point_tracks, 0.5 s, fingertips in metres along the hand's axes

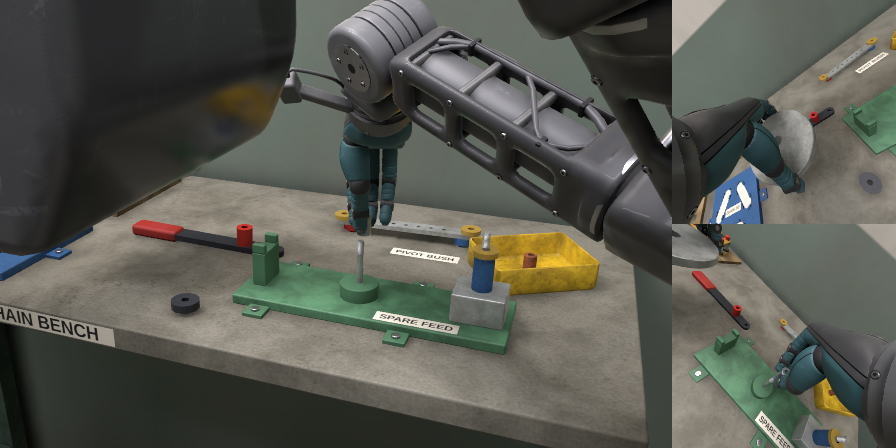R 26 -8 757, -1 93 38, 4 -37 93, 7, tips 15 35 124, 21 55 126, 4 58 126, -12 51 121. L -216 -62 815, -2 93 37, -34 34 -88, 96, tips 15 4 124, 21 -119 115, 3 -118 119, -13 -114 118. Base. Camera 383, 1 -93 -38
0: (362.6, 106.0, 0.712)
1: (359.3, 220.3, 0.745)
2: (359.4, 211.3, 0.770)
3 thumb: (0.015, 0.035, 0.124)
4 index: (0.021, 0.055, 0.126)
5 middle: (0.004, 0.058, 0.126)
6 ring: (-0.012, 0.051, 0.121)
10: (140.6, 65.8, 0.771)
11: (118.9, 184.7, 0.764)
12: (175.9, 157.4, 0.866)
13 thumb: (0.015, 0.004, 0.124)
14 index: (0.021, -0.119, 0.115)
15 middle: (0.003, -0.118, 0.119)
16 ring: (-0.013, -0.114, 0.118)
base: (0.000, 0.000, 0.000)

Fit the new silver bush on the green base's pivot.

0: (362.7, 112.0, 0.716)
1: (359.4, 224.3, 0.751)
2: (359.5, 217.4, 0.770)
3 thumb: (0.017, 0.047, 0.120)
4 index: (0.020, 0.047, 0.123)
5 middle: (0.004, 0.052, 0.124)
10: (140.4, 62.3, 0.770)
11: (119.8, 180.8, 0.765)
12: (175.1, 154.3, 0.864)
13 thumb: (0.014, -0.038, 0.123)
14 index: (0.019, -0.108, 0.119)
15 middle: (0.005, -0.099, 0.122)
16 ring: (-0.010, -0.105, 0.121)
